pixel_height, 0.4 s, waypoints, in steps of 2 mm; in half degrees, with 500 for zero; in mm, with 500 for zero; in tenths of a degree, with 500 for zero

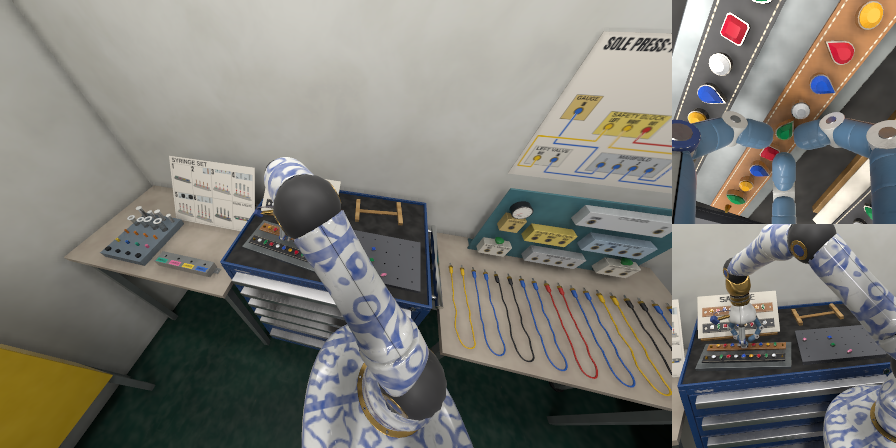R -153 609 510, 0 100 0, 34 0 94, 18, tips 0 -18 133, 14 9 133, -15 9 132. Base. Camera 1605, 0 74 67, 100 0 0

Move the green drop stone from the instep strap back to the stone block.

R292234493500500500501t500500500i500500500m500500500 B500500500
